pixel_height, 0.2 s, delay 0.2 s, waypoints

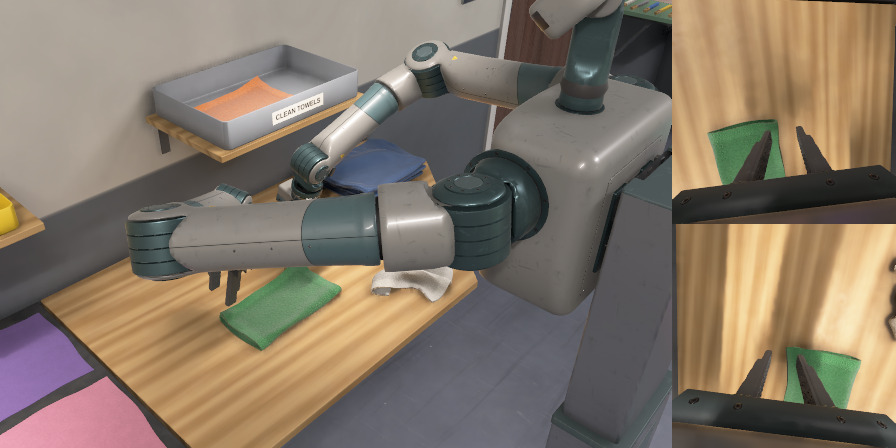R -98 939 1291, -17 97 16, 71 24 -66, 45. L -249 939 1125, -17 97 16, -71 -23 66, 45. Base. Camera 1015, 0 56 83, 100 0 0

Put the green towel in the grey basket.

R323270066491500490503 L256313066492500490503 B499500500
